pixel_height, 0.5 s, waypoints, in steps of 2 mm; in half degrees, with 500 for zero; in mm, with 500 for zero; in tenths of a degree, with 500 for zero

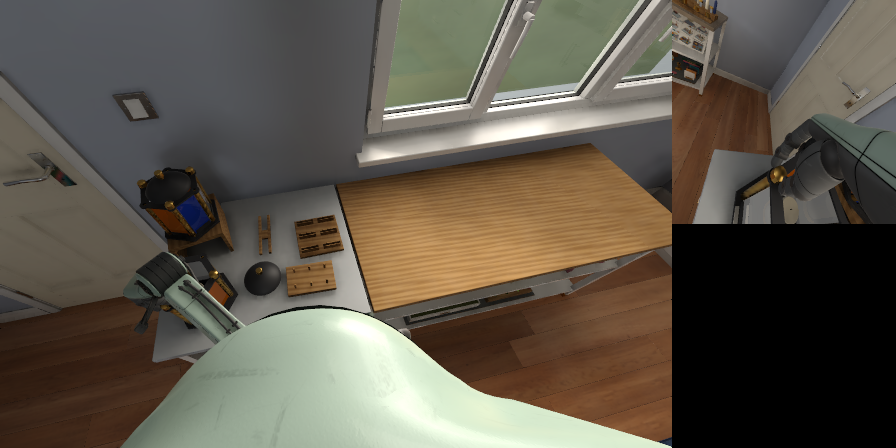R -471 735 249, 0 100 0, -96 0 30, 1, tips 6 41 149, 34 68 150, 8 54 84, -13 50 74. Base. Camera 1667, 0 82 57, 100 0 0

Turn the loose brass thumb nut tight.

R162303466500500500499t516503498i489498498m500500499r500500500 B500500500
